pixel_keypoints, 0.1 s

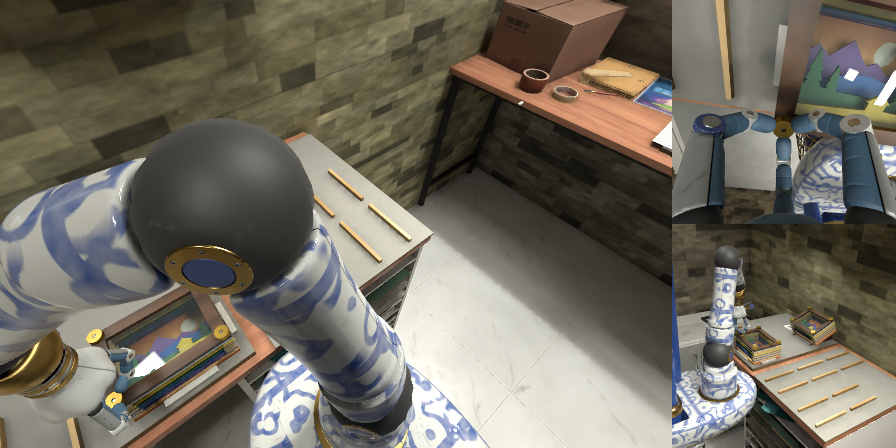R -337 272 504, 0 65 76, 95 -22 20, 20, tips 0 -19 132, 15 9 133, -15 8 133. Base. Camera 663, 0 -64 -77

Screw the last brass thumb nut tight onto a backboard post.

R232729499265775492296750505t500498500i501500500m499501500 B500500500
